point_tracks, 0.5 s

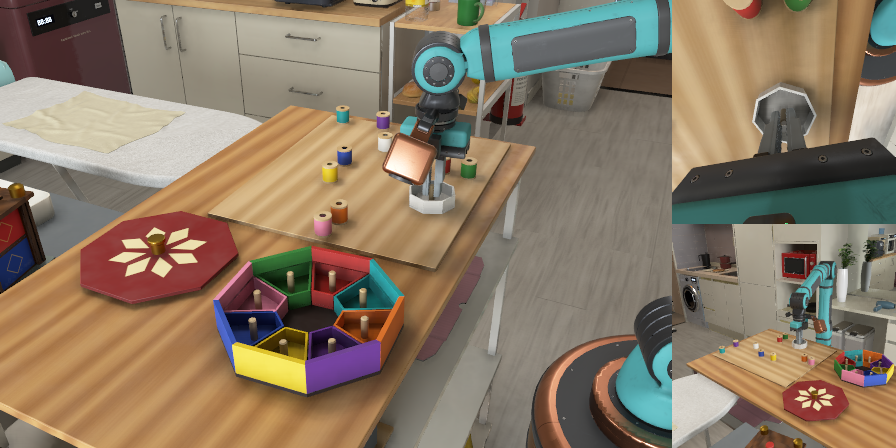R 169 -63 1146, 3 86 52, 94 16 -31, 9. Base. Camera 579, -2 -86 -52
0: (434.9, 123.1, 1.084)
1: (423.4, 185.9, 1.151)
2: (439.4, 188.2, 1.142)
base: (0.000, 0.000, 0.000)

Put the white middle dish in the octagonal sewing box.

0: (435.6, 101.8, 1.064)
1: (426.2, 167.3, 1.129)
2: (437.6, 168.9, 1.122)
